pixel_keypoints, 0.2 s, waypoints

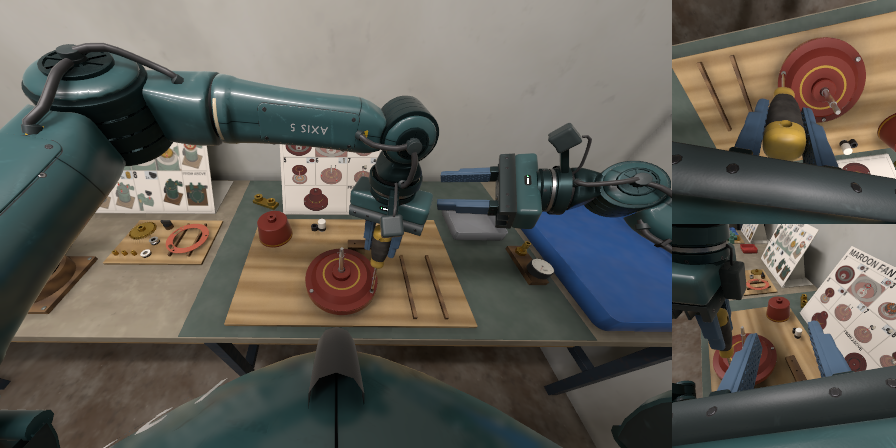R 191 -58 409, -88 -7 47, 29 -86 42, 50. L 80 39 422, 0 71 71, -91 -29 29, 32. Base. Head 0 45. Camera 1337, 0 -71 -70

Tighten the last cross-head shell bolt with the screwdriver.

R697449501 L555449500534523499553538498 B500500500
